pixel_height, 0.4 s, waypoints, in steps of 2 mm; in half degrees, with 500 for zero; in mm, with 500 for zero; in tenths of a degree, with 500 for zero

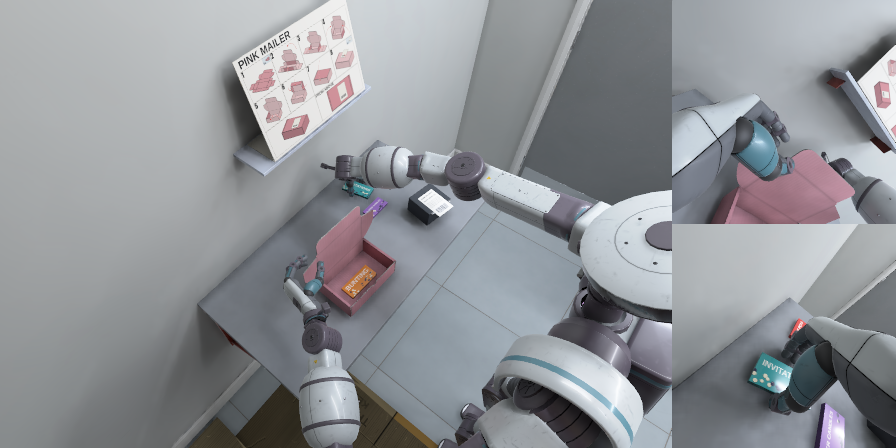R 18 1343 1173, 0 100 0, 51 0 86, 72, tips 21 11 153, 30 103 154, 6 102 154. L -133 1106 658, 31 17 93, 95 0 -32, 30, tips 21 -33 153, 30 -83 155, 6 -83 155. Base. Camera 2212, -4 81 59, 100 5 0

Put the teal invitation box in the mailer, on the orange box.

R356185433499498501494t500500500i500495500m500493500 L310263554500500500499t500499500m500501500 B500500500
